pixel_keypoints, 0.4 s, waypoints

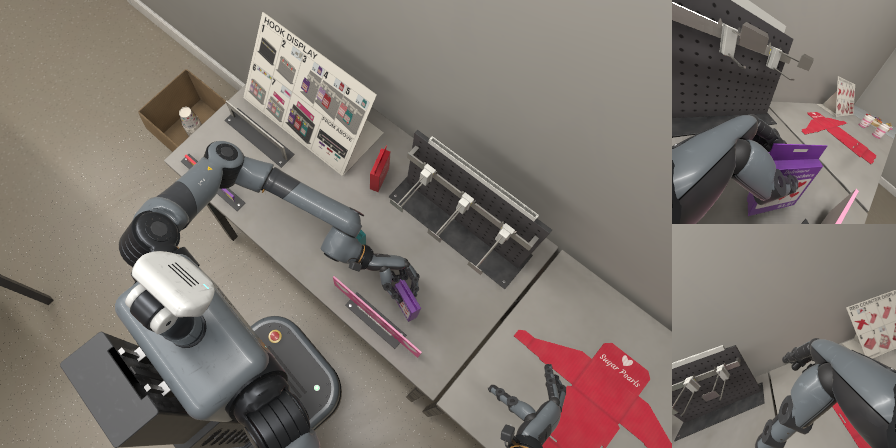R 376 319 1169, -19 -48 85, 96 -26 7, 96, tips 17 -13 122, 29 106 123, 6 107 125, -18 107 121. L 180 180 1489, 41 88 23, -89 44 -14, 22, tips 16 -26 124, 25 -64 124, 6 -64 125, -13 -40 61. Base. Camera 1584, -5 -34 -94

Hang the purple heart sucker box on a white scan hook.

R715804500657746500711721501t500500500 L552513481563576492572568492t503475492i499511497m500512495r500500497 B500500500
